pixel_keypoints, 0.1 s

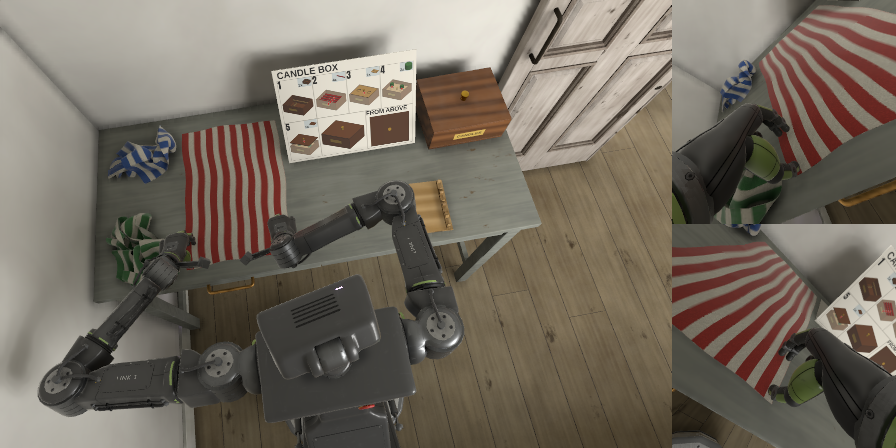R -164 41 1267, 1 32 95, -28 -91 31, 50, tips 15 15 124, 24 79 126, 6 79 125, -10 40 66, -21 40 60. L -427 86 1260, 1 32 95, 17 93 -32, 51, tips 15 -14 124, 24 -79 126, 6 -80 125, -10 -40 66, -22 -39 60. Base. Camera 2052, -2 -36 -93

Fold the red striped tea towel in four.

R439505518448539517442507516t500500500i500500500m500500500r500501500l500500500 L342528515357559515356530513t500500500i500499500m500500500r500500500l500500500 B500500500
